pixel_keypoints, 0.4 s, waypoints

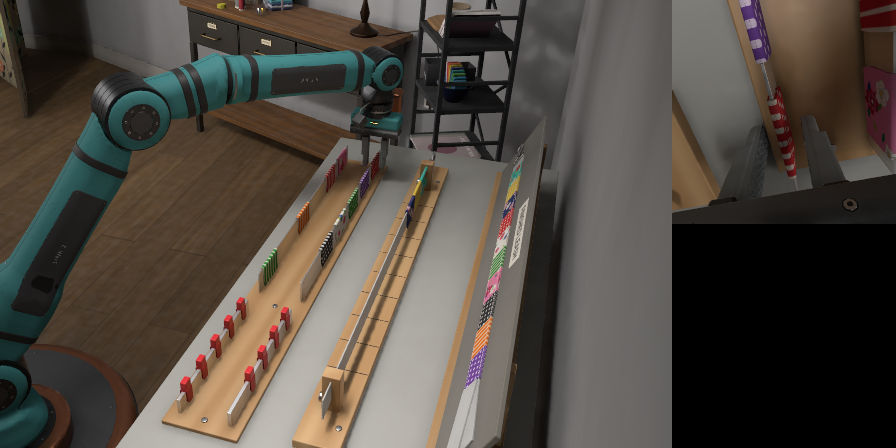R 89 -147 1676, -3 85 53, -96 -18 24, 30. Camera 799, 2 -85 -53

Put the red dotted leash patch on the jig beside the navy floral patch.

R540333499541404501533402497
